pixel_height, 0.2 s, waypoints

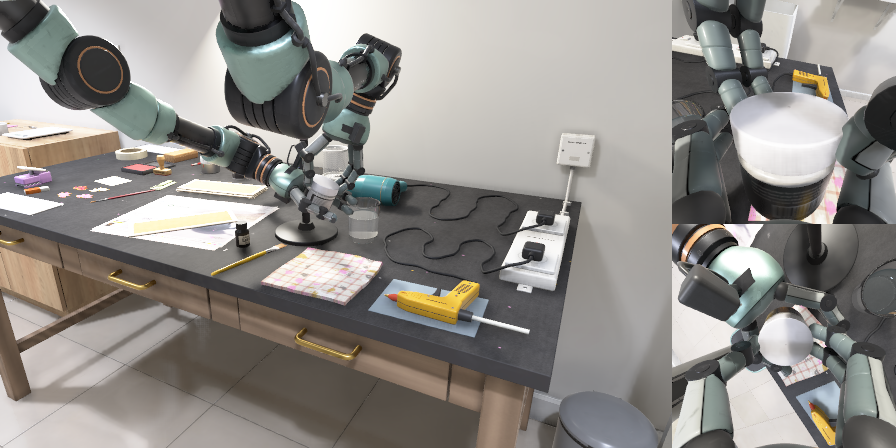R -23 244 848, -38 92 8, 83 30 46, 49, tips 0 -33 145, 12 34 146, -12 34 146. L 5 296 834, 84 38 -38, -38 -8 -92, 76, tips 0 47 145, 12 -46 146, -12 -46 146. Camera 406, 0 36 93, 100 0 0

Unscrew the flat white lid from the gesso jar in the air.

R323181162500500500485t500531489i500475494m500475493 L338209110500500500501t500501500i500500500m500500500
